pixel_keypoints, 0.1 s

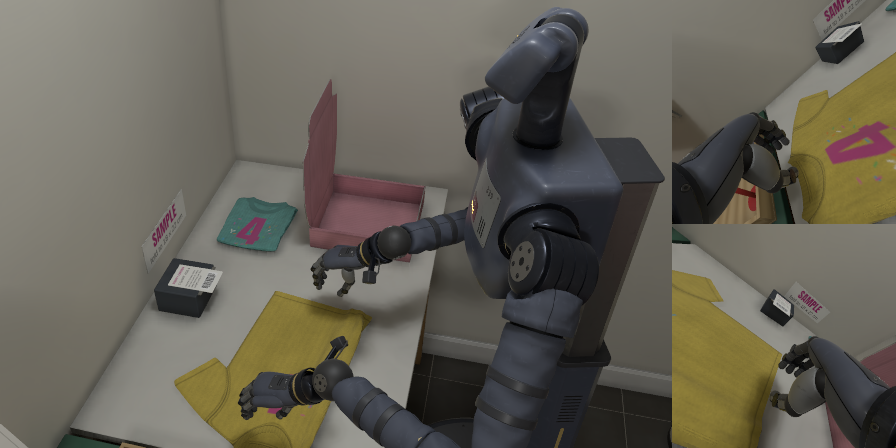R -13 150 1654, -19 71 67, -92 -37 13, 36, tips 15 21 124, 21 72 125, 4 73 125, -13 73 121, -28 75 109. L -135 365 1393, -20 71 68, 92 37 -12, 36, tips 15 -21 124, 21 -72 125, 4 -72 125, -13 -73 122, -27 -75 109. Base. Camera 1264, 0 -77 -63

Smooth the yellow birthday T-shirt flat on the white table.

R483536511490596508469586510t500500500i500500500m500500500r500500500l500500500 L415711513428774509401759513t500500500i500500500l500500500 B500500500
